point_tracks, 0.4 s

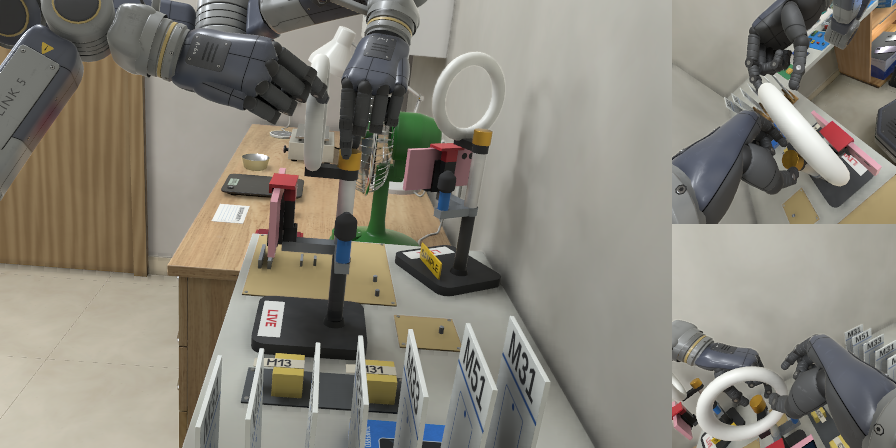R -39 -144 696, 62 32 72, 74 9 -67, 25, tips 15 20 124, 15 74 125, 6 44 73, -10 40 65, -22 39 59. L 19 -101 782, -16 92 36, 20 -33 92, 20, tips 15 -22 124, 16 -71 125, 6 -44 74, -10 -40 66, -21 -39 59. Camera 453, 9 -93 -35
0: (220.0, 38.5, 0.610)
1: (286.6, 96.1, 0.711)
2: (314.3, 94.2, 0.681)
3: (0.015, 0.020, 0.124)
4: (0.015, 0.074, 0.125)
5: (0.006, 0.044, 0.073)
6: (-0.010, 0.040, 0.065)
7: (-0.022, 0.039, 0.059)
10: (366.8, 45.8, 0.738)
11: (352.9, 139.7, 0.800)
12: (347.1, 146.4, 0.763)
13: (0.015, -0.022, 0.124)
14: (0.016, -0.071, 0.125)
15: (0.006, -0.044, 0.074)
16: (-0.010, -0.040, 0.066)
17: (-0.021, -0.039, 0.059)

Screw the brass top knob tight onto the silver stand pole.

0: (188.6, -4.4, 0.558)
1: (265.4, 64.3, 0.659)
2: (294.3, 60.7, 0.629)
3: (0.015, 0.019, 0.124)
4: (0.015, 0.073, 0.125)
5: (0.006, 0.043, 0.074)
6: (-0.010, 0.040, 0.066)
10: (377.1, 5.5, 0.762)
11: (360.2, 99.3, 0.825)
12: (360.1, 104.9, 0.784)
13: (0.015, -0.020, 0.124)
14: (0.015, -0.073, 0.125)
16: (-0.010, -0.040, 0.067)
17: (-0.021, -0.039, 0.060)
